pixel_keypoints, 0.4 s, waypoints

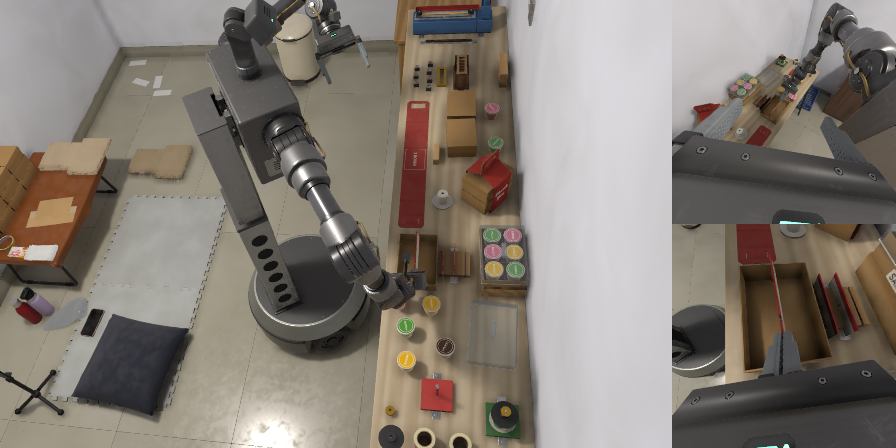R 248 155 1789, 34 -19 92, 93 -11 -36, 2. L 34 -442 1630, 38 92 -9, -92 38 2, 110. Camera 2461, -13 -57 -81

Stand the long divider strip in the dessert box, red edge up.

R571588500574572501578572504 L495217500
